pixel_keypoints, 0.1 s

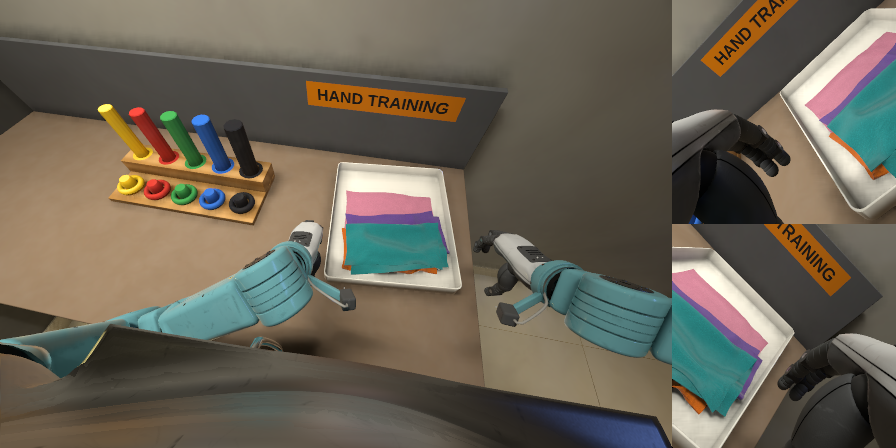R 292 87 502, 0 44 90, 5 -90 44, 70, tips 15 5 125, 21 89 126, 4 89 126. L -45 69 511, 1 47 88, -7 88 -47, 70, tips 15 -4 124, 22 -89 125, 4 -89 126. Base. Head 9 57. Camera 1413, 0 -54 -84

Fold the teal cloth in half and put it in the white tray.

done
